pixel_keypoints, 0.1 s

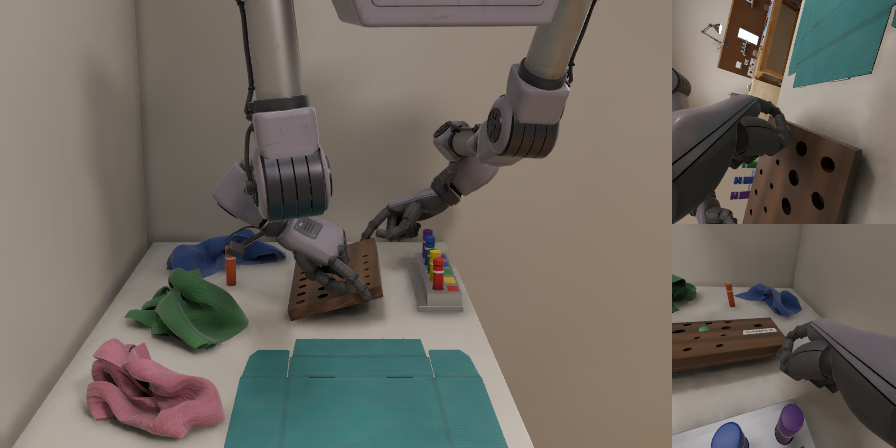R 109 51 1739, -30 94 -13, -83 -19 53, 0, tips 32 78 94, 27 111 121, 5 40 64, -11 38 59, -27 36 54. L 0 105 1514, 35 73 59, -85 -2 53, 0, tips 33 -78 94, 26 -110 121, 5 -40 64, -11 -38 59, -27 -36 55. Base. Camera 533, 0 -97 -25

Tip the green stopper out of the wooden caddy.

R576440496561529495551526494t500500500i499489504m500500500r500500500l500500500 L469501500494576501504576501t500500500i498514504m500500500r500500501l500500500 B500500500
